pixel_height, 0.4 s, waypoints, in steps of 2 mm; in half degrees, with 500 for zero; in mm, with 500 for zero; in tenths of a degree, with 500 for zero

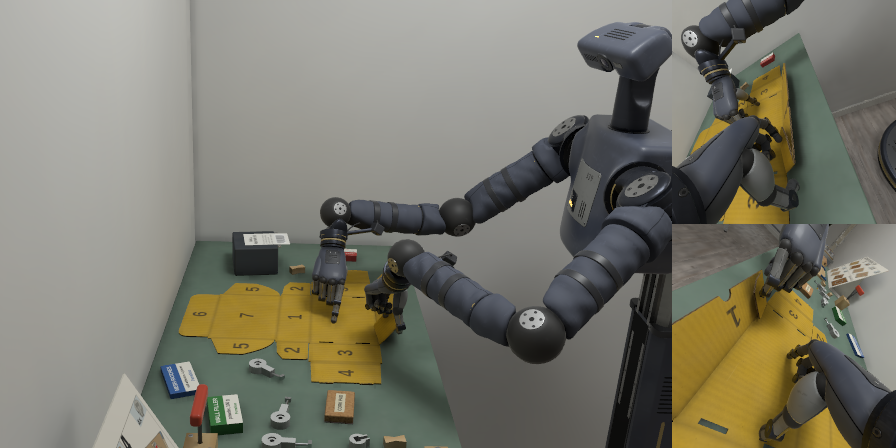R 31 816 1632, -3 100 -1, -3 -1 -100, 75, tips 15 -16 121, 15 105 124, 6 44 74, -10 40 66, -21 39 60. L 153 779 1493, 6 100 0, 32 -2 -95, 41, tips 15 -9 116, 15 -85 117, 6 -44 74, -10 -40 67, -21 -39 59. Base. Camera 1678, 1 35 94, 100 -4 0

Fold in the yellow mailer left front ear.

R336318415500499497484t506508502i504486503m500500500r500499500l500500500 L380323452500500499491t501494492i501507492r500500500l499500500
